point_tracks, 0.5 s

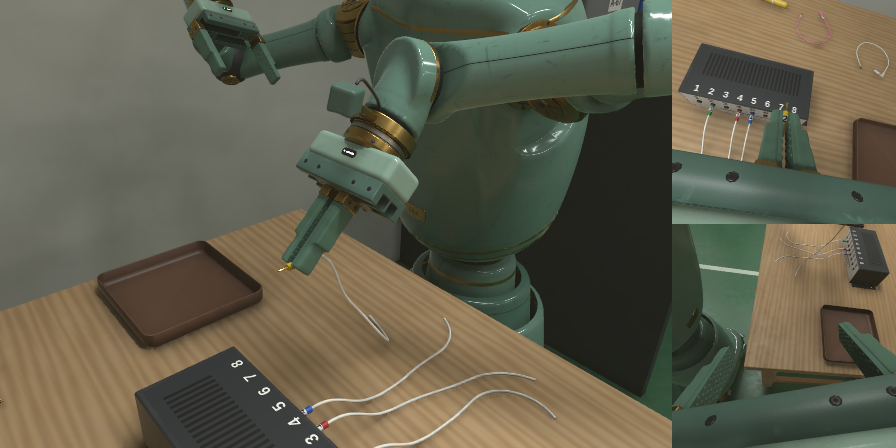R -142 -243 928, 46 85 -26, -61 8 -79, 110. L -33 32 558, -55 83 -10, -65 -34 68, 5. Camera 464, 0 -89 -46
0: (215.0, 12.9, 0.960)
1: (273.7, 74.9, 0.979)
2: (214.0, 64.5, 0.877)
10: (368.5, 153.4, 0.570)
11: (292.3, 251.3, 0.566)
12: (308.3, 261.4, 0.549)

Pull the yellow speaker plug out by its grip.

0: (214.9, 12.8, 0.959)
1: (273.6, 74.9, 0.979)
2: (213.8, 64.4, 0.876)
10: (340.3, 38.0, 0.513)
11: (256.0, 145.8, 0.504)
12: (269.5, 151.8, 0.491)
